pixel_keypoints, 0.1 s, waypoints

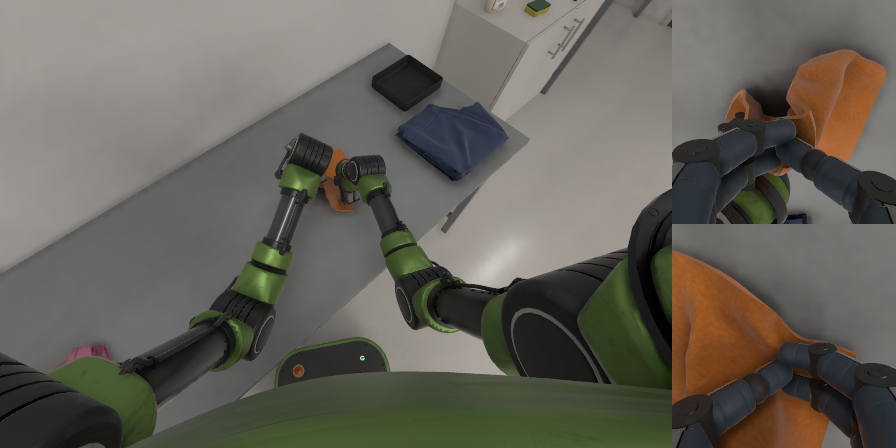R 31 -87 1009, -5 46 89, 49 78 -38, 0, tips 0 -3 141, 12 5 143, -12 5 143. L -59 -131 865, 14 27 95, -52 -80 30, 0, tips 0 4 140, 12 -1 142, -12 -8 145. Base. Camera 883, 0 -44 -90

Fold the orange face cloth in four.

R512425503507456502510463502t500505498i500493497m500495499 L467396500t500484491i500509495m500517491 B500500500
